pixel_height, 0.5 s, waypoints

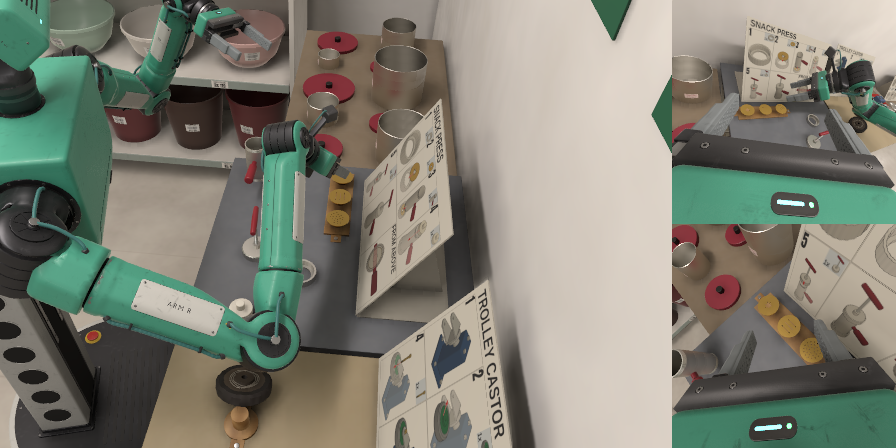R 19 817 991, 41 72 56, 78 5 -63, 74. L -163 657 1192, 79 30 -53, -47 -24 -85, 110. Camera 979, 3 71 70, 100 -4 0

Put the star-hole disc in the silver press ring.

R339162066477492512493 L250048322500500500500
